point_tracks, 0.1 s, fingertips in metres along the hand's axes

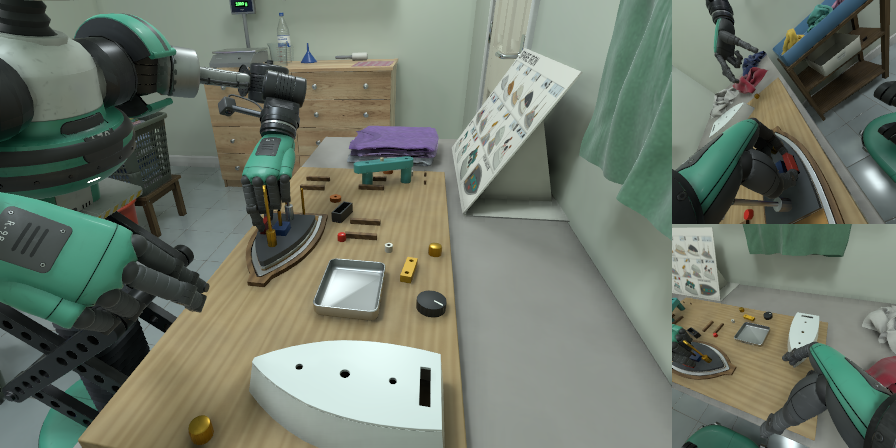R -183 51 361, -1 42 91, 97 23 -10, 96, tips 15 -9 124, 24 102 126, 7 103 125, -10 40 66, -21 39 60. L -119 -9 650, 2 90 43, 21 -42 88, 14, tips 17 -27 124, 15 -67 125, 7 -45 63, -10 -43 56, -22 -42 51. Base. Camera 364, -4 -88 -48
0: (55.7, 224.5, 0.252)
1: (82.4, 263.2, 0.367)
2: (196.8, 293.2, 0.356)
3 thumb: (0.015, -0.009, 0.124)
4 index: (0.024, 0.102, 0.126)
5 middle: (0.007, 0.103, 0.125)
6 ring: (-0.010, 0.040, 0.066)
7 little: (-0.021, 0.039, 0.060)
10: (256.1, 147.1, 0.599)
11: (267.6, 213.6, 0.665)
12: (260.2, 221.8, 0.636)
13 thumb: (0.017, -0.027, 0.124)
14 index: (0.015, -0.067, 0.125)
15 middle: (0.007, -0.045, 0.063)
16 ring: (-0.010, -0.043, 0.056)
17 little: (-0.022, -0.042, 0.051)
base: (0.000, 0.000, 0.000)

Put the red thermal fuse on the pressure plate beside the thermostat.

0: (55.8, 224.2, 0.252)
1: (82.4, 263.0, 0.367)
2: (196.8, 293.0, 0.356)
4 index: (0.024, 0.103, 0.126)
5 middle: (0.006, 0.103, 0.125)
10: (255.8, 149.2, 0.600)
11: (266.0, 216.8, 0.661)
12: (261.5, 221.9, 0.643)
13 thumb: (0.018, -0.043, 0.119)
14 index: (0.017, -0.051, 0.121)
16 ring: (-0.011, -0.043, 0.056)
